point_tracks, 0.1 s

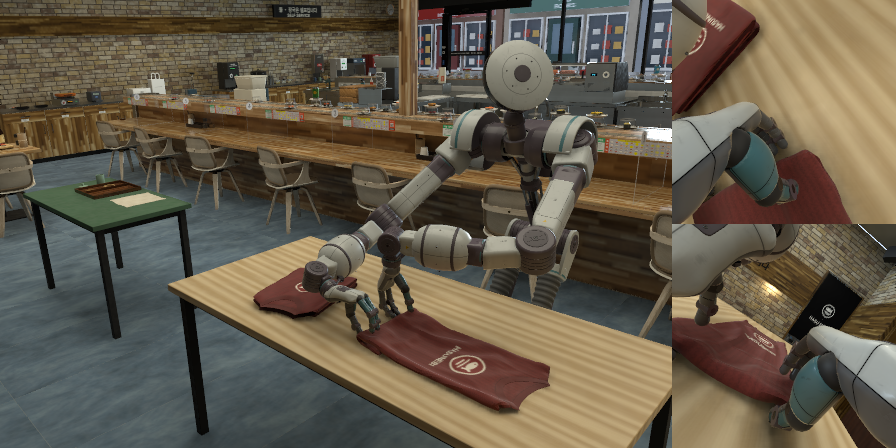R 100 333 1808, 41 90 -12, 56 -35 -75, 55, tips 21 18 154, 30 93 155, 6 94 155. L 227 292 1927, 41 90 -12, 56 -35 -75, 54, tips 21 -23 153, 30 -98 155, 6 -97 155. Base. Camera 909, -4 -95 -30
0: (350.7, 292.5, 1.823)
1: (359.2, 329.6, 1.836)
2: (373.3, 324.5, 1.780)
3: (0.021, 0.018, 0.154)
4: (0.030, 0.093, 0.155)
5: (0.006, 0.094, 0.155)
10: (386.6, 276.5, 1.941)
11: (408.7, 306.0, 1.899)
12: (394.6, 311.2, 1.955)
13: (0.021, -0.023, 0.153)
14: (0.030, -0.098, 0.155)
15: (0.006, -0.097, 0.155)
base: (0.000, 0.000, 0.000)

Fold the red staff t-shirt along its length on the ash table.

0: (350.6, 291.8, 1.822)
1: (358.9, 328.9, 1.836)
2: (373.5, 323.6, 1.778)
3: (0.021, 0.016, 0.154)
4: (0.030, 0.094, 0.155)
10: (386.6, 275.6, 1.940)
11: (408.5, 305.2, 1.899)
12: (395.0, 310.3, 1.952)
14: (0.030, -0.094, 0.155)
15: (0.006, -0.093, 0.155)
